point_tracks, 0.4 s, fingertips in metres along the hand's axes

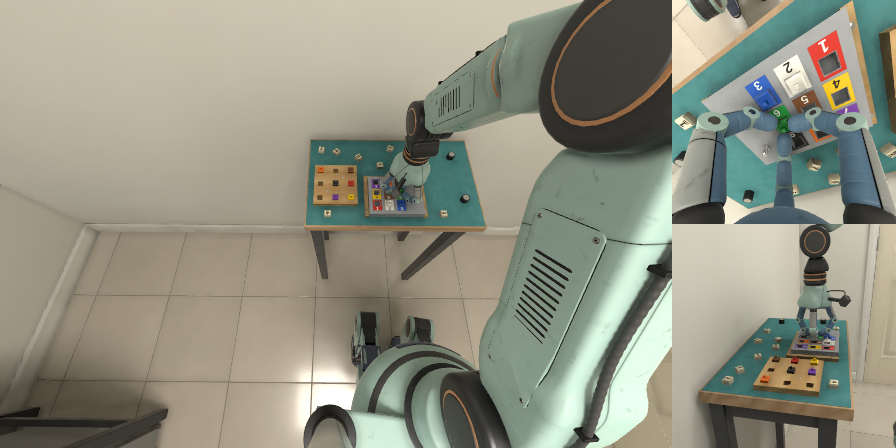R 180 -89 704, 1 43 90, -49 -78 37, 15, tips 0 -17 132, 12 7 132, -13 8 133. Base. Camera 1429, 0 -41 -91
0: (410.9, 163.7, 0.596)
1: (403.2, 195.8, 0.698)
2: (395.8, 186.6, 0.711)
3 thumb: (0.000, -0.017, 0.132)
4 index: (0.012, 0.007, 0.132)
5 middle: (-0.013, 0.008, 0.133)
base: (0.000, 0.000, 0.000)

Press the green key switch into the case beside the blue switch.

0: (411.0, 163.4, 0.595)
1: (403.3, 195.7, 0.697)
2: (395.9, 186.5, 0.710)
3 thumb: (0.000, -0.018, 0.133)
4 index: (0.013, 0.007, 0.132)
5 middle: (-0.014, 0.008, 0.133)
